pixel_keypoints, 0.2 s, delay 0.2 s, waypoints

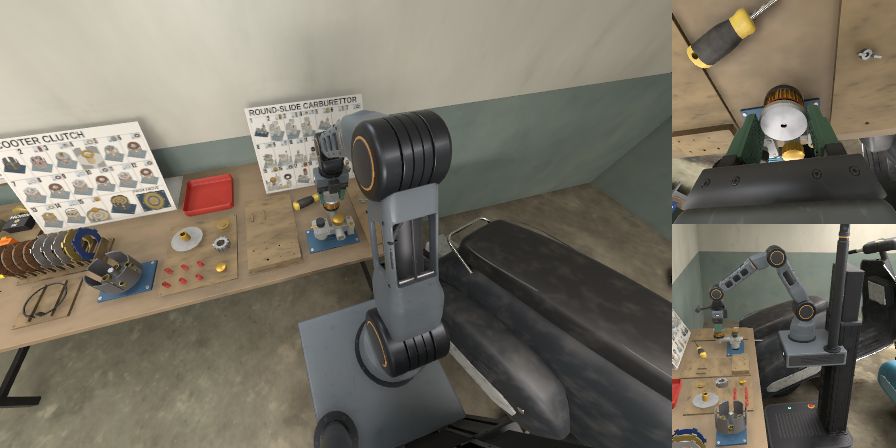R -16 -92 742, 0 59 80, 96 -21 16, 55. Base. Head -17 54. Camera 650, 0 -59 -80

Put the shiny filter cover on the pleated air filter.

R494415510485462511503456507 B500500500
